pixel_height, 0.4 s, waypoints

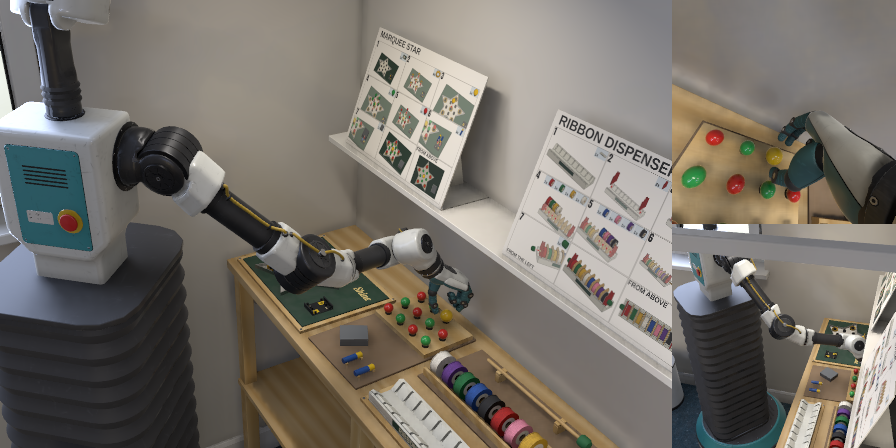R 281 1097 1548, 0 100 -1, 95 0 32, 42, tips 15 18 124, 24 75 126, 6 75 125, -10 40 66, -21 39 59. Base. Camera 1160, 1 49 87, 100 -1 0

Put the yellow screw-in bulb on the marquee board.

R445311046500500500499t500500500i501500500m500499500r500500500l500500499 B500500500
